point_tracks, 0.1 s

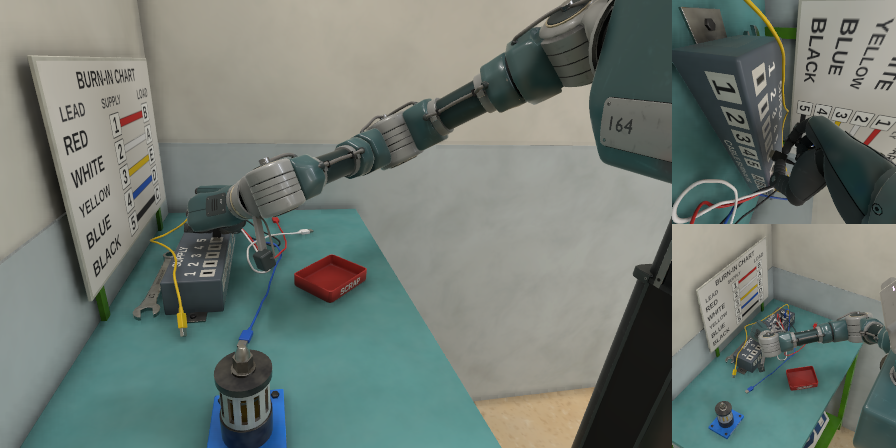R -225 9 717, -18 22 96, -98 3 -20, 4, tips 21 33 107, 19 59 108, 6 45 63, -10 42 56, -22 42 51. Base. Camera 1194, 4 -92 -39
0: (206.8, 211.9, 0.602)
1: (222.3, 227.4, 0.719)
2: (208.8, 227.8, 0.714)
3: (0.021, 0.033, 0.107)
4: (0.019, 0.059, 0.108)
5: (0.006, 0.045, 0.063)
6: (-0.010, 0.042, 0.056)
7: (-0.022, 0.042, 0.051)
base: (0.000, 0.000, 0.000)

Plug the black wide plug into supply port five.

0: (206.8, 210.5, 0.603)
1: (223.6, 226.1, 0.720)
2: (207.9, 226.4, 0.715)
3: (0.021, 0.030, 0.107)
4: (0.019, 0.062, 0.108)
5: (0.006, 0.045, 0.062)
6: (-0.011, 0.042, 0.057)
7: (-0.022, 0.042, 0.050)
base: (0.000, 0.000, -0.001)
